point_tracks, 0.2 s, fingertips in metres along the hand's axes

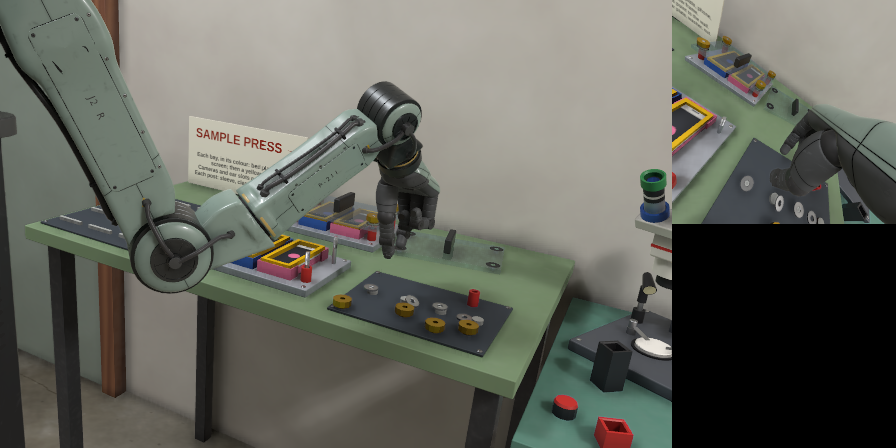R 99 32 1052, -8 94 32, 50 -24 83, 16, tips 19 32 149, 20 80 150, 8 53 89, -13 48 79. Camera 431, 8 -95 -31
0: (403.0, 172.0, 1.013)
1: (389.9, 244.9, 1.037)
2: (399.1, 239.2, 1.067)
3 thumb: (0.019, 0.032, 0.149)
4 index: (0.020, 0.080, 0.150)
5 middle: (0.008, 0.053, 0.089)
6 ring: (-0.013, 0.048, 0.079)

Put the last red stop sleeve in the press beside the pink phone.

0: (433.6, 180.2, 1.003)
1: (420.2, 253.8, 1.027)
2: (428.7, 247.7, 1.057)
4 index: (0.020, 0.081, 0.150)
5 middle: (0.008, 0.052, 0.089)
